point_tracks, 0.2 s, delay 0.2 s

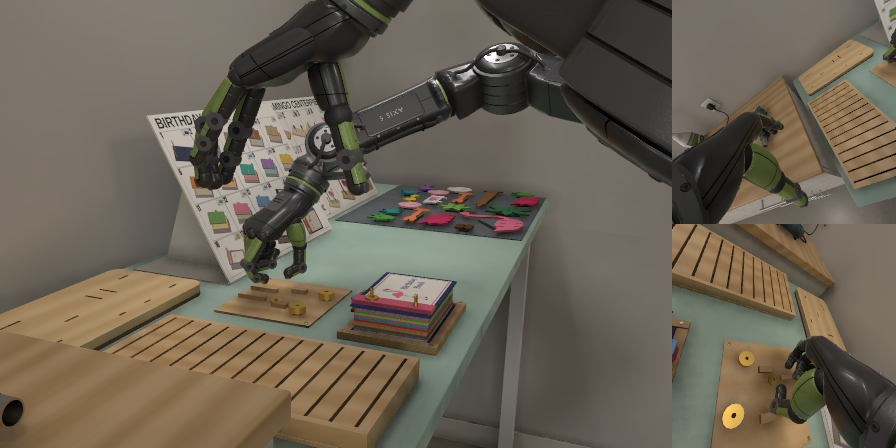R -90 88 1039, -2 97 23, -79 13 -60, 15, tips 18 26 106, 17 68 107, 6 44 74, -10 40 66, -21 39 59. L -40 -39 564, -2 97 23, 96 8 -27, 96, tips 15 12 123, 21 -106 124, 4 -106 125, -13 -107 122, -28 -104 102. Base. Camera 331, 2 -97 -23
0: (274.5, 203.2, 1.012)
1: (284.5, 279.9, 1.049)
2: (264.9, 284.0, 1.029)
3: (0.018, 0.026, 0.106)
4: (0.017, 0.068, 0.107)
5: (0.006, 0.044, 0.074)
6: (-0.010, 0.040, 0.066)
7: (-0.021, 0.039, 0.059)
10: (285.9, 20.8, 0.537)
11: (354.8, 179.3, 0.548)
12: (220.4, 170.4, 0.580)
13: (0.015, 0.012, 0.123)
14: (0.021, -0.106, 0.124)
15: (0.004, -0.106, 0.125)
16: (-0.013, -0.107, 0.122)
17: (-0.028, -0.104, 0.102)
base: (0.000, 0.000, 0.000)

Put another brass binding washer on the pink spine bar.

0: (275.0, 210.6, 1.013)
1: (284.5, 286.8, 1.052)
2: (265.0, 291.0, 1.031)
3: (0.018, 0.026, 0.107)
7: (-0.021, 0.039, 0.060)
10: (286.5, 20.5, 0.537)
11: (355.3, 179.0, 0.548)
12: (220.9, 170.0, 0.580)
